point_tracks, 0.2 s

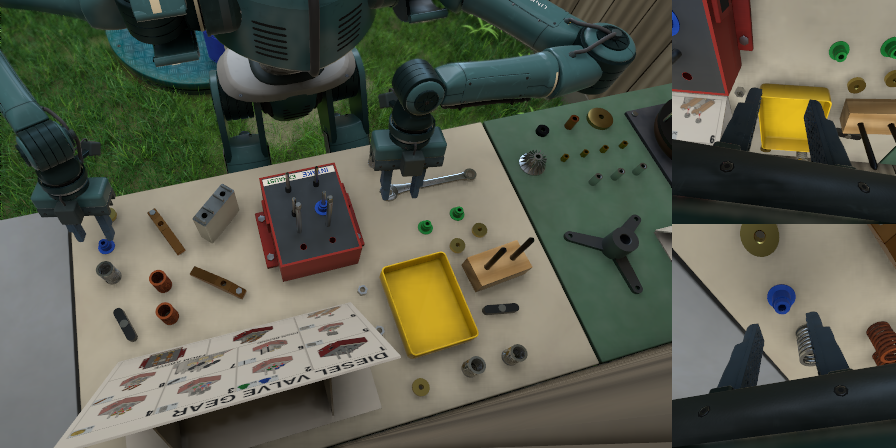R -439 17 877, -4 64 77, 100 -4 8, 41. L 111 -58 839, -2 64 76, 99 -8 10, 41. Base. Camera 881, 5 -43 -90
0: (68.1, 186.2, 0.785)
1: (76.5, 233.0, 0.875)
2: (110.9, 231.7, 0.880)
10: (408.5, 135.8, 0.747)
11: (415.9, 188.6, 0.842)
12: (381.7, 191.1, 0.836)
base: (0.000, 0.000, 0.000)

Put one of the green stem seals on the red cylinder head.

0: (68.2, 186.2, 0.785)
1: (76.4, 233.0, 0.875)
2: (110.9, 231.7, 0.880)
10: (427.2, 149.5, 0.781)
11: (432.5, 198.7, 0.876)
12: (399.8, 201.3, 0.870)
